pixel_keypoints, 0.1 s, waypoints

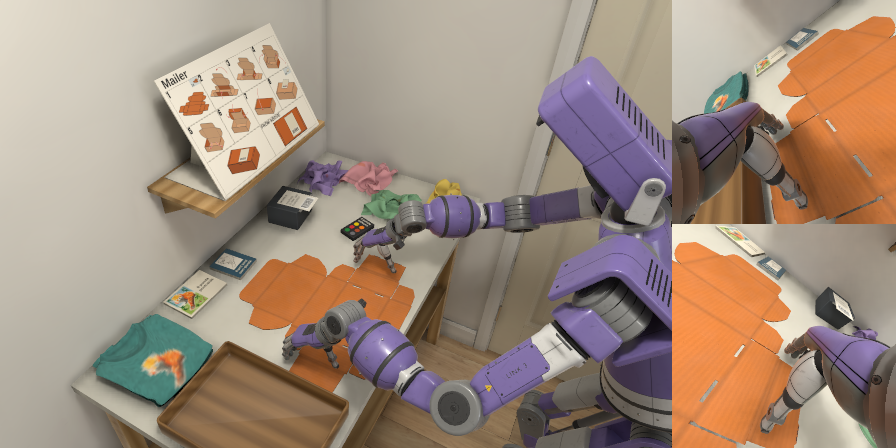R 114 117 1520, 5 79 61, -87 -26 41, 96, tips 15 -12 123, 21 106 124, 4 106 125, -13 107 122. L -55 324 1270, 6 79 61, 90 23 -38, 96, tips 15 12 123, 21 -106 124, 4 -106 125, -12 -107 122. Base. Camera 1875, 1 -77 -64

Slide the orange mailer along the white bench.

R537513503556570503520552502t500500500i500500500r500500500 L472649504 B501499501
